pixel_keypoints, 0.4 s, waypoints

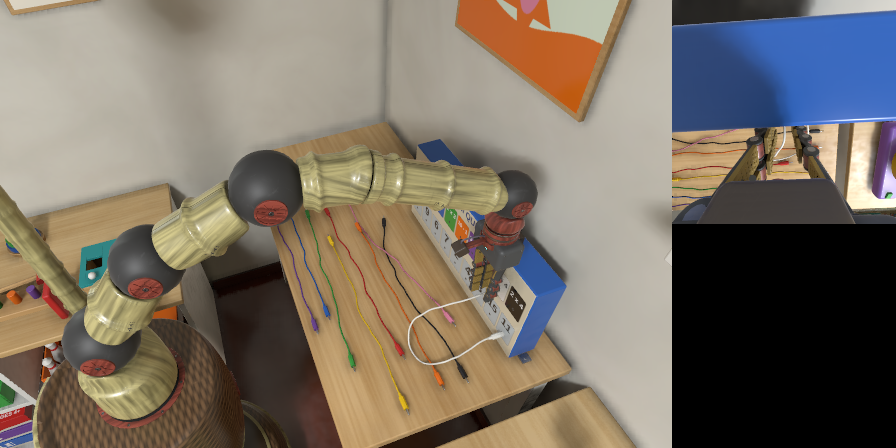R 320 138 974, 8 68 73, 31 68 -67, 24. Camera 989, -6 -69 -72

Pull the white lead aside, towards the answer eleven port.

R637541509629581508631607508
